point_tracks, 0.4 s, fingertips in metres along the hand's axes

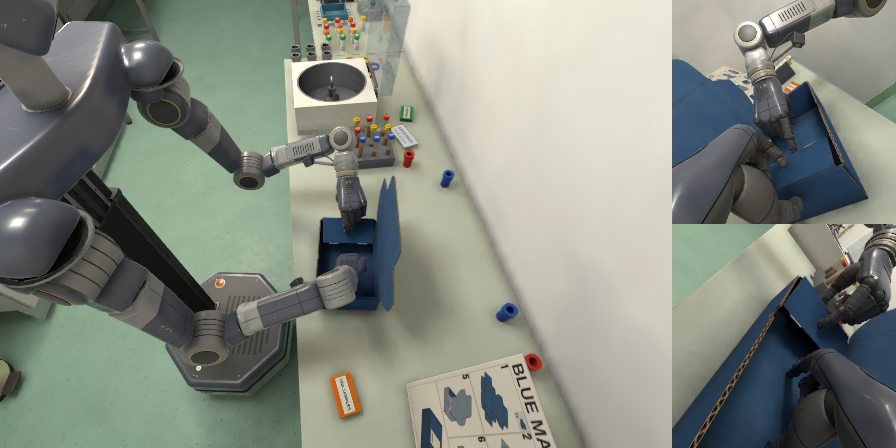R 40 155 893, 23 56 80, 8 -82 56, 63, tips 13 -6 124, 14 97 126, 6 45 63, -10 43 56, -22 42 51. L 29 3 932, 5 76 65, -13 -64 76, 23, tips 15 -20 124, 16 -73 125, 6 -44 69, -10 -41 61, -21 -40 55. Base. Camera 838, 0 -57 -82
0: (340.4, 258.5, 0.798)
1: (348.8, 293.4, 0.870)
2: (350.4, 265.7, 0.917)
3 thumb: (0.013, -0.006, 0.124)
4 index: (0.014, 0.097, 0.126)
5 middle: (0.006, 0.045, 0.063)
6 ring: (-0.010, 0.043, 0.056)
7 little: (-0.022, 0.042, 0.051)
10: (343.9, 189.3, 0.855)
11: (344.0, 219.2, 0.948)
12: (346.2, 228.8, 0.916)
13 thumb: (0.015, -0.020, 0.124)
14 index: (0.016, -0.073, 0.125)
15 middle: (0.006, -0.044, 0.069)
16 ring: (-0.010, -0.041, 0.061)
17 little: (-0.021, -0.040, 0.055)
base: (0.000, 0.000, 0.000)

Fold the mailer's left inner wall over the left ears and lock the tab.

0: (341.2, 261.9, 0.810)
1: (348.9, 293.7, 0.886)
2: (350.2, 271.3, 0.924)
3 thumb: (0.015, 0.007, 0.126)
4 index: (0.015, 0.086, 0.128)
5 middle: (0.006, 0.046, 0.063)
10: (345.1, 196.9, 0.846)
11: (344.3, 222.2, 0.947)
12: (344.7, 228.2, 0.934)
13 thumb: (0.016, -0.029, 0.123)
14 index: (0.016, -0.066, 0.124)
15 middle: (0.006, -0.044, 0.070)
16 ring: (-0.010, -0.041, 0.062)
17 little: (-0.021, -0.040, 0.056)
